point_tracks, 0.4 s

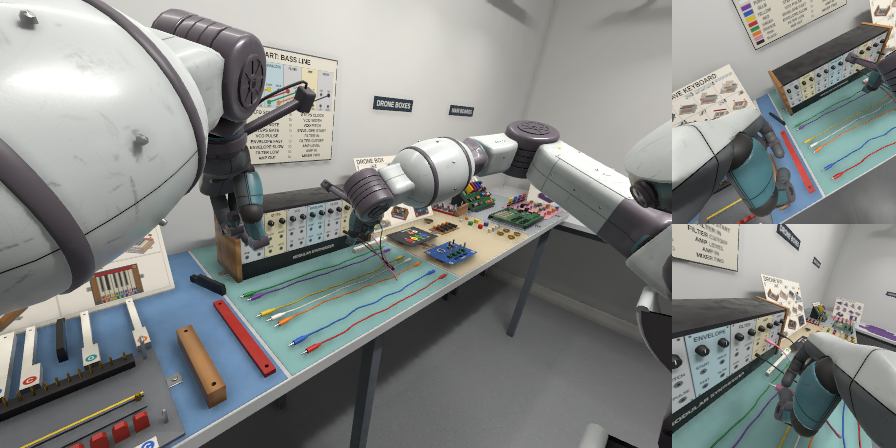R 56 43 844, -26 74 63, 55 -42 72, 0, tips 24 45 134, 27 68 136, 9 56 78. L -130 35 460, 19 94 30, 60 13 -79, 8, tips 24 -38 133, 26 -79 135, 8 -54 93. Base. Camera 450, 7 -93 -36
0: (368.9, 205.1, 0.769)
1: (353.1, 239.9, 0.836)
2: (356.6, 236.6, 0.851)
3: (0.024, 0.045, 0.134)
4: (0.027, 0.068, 0.136)
5: (0.009, 0.056, 0.078)
10: (226.3, 168.2, 0.424)
11: (253.1, 247.7, 0.449)
12: (246.3, 244.2, 0.471)
13: (0.024, -0.038, 0.133)
14: (0.026, -0.079, 0.135)
15: (0.008, -0.054, 0.093)
base: (0.000, 0.000, 0.000)

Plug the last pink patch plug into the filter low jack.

0: (356.5, 211.3, 0.839)
1: (347.8, 241.4, 0.918)
2: (352.5, 238.5, 0.929)
3: (0.025, 0.056, 0.128)
4: (0.029, 0.057, 0.130)
10: (226.0, 168.1, 0.424)
11: (252.9, 247.6, 0.449)
12: (246.1, 244.1, 0.471)
15: (0.009, -0.054, 0.092)
